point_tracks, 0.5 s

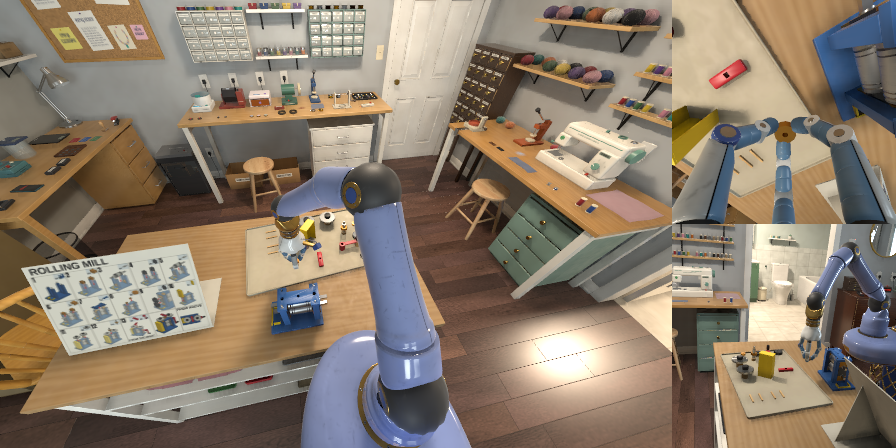R -144 130 805, 0 69 72, -75 48 -46, 18, tips 0 -16 146, 15 9 146, -16 9 146. Base. Camera 784, 0 -70 -72
0: (290.1, 237.6, 0.718)
1: (299.2, 256.3, 0.814)
2: (290.3, 262.2, 0.796)
3: (0.000, -0.016, 0.146)
4: (0.015, 0.009, 0.146)
5: (-0.016, 0.009, 0.146)
base: (0.000, 0.000, 0.000)

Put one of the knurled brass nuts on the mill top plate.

0: (295.4, 240.7, 0.671)
1: (300.7, 260.5, 0.766)
2: (299.0, 266.3, 0.749)
3: (0.000, -0.006, 0.141)
4: (0.003, 0.002, 0.139)
5: (-0.002, 0.003, 0.139)
